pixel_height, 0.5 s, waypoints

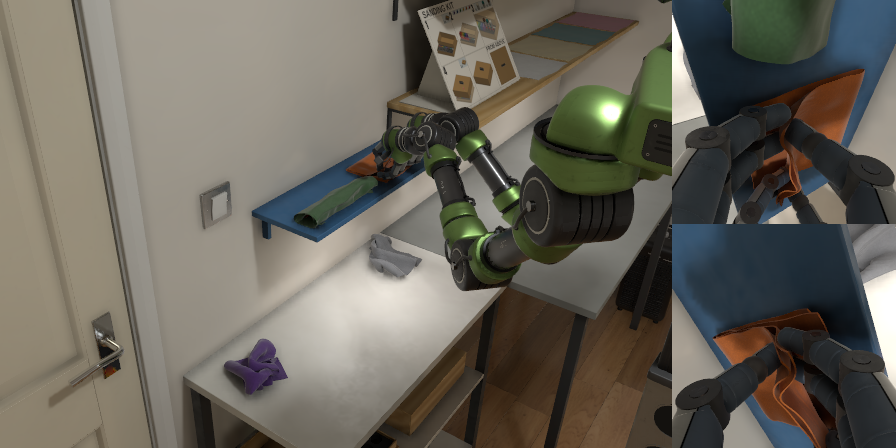R 181 735 1635, -40 84 38, 44 54 -72, 0, tips 0 -7 146, 12 4 148, -12 5 148. L 130 730 1554, -24 82 52, -65 -53 54, 0, tips 0 8 146, 12 -4 148, -12 -4 148. Camera 1093, 1 50 87, 100 -1 0

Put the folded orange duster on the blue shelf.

R400158357500500500500t500514493i500489495m500487493 L383169362500500500500t500491496i500508496m500508496
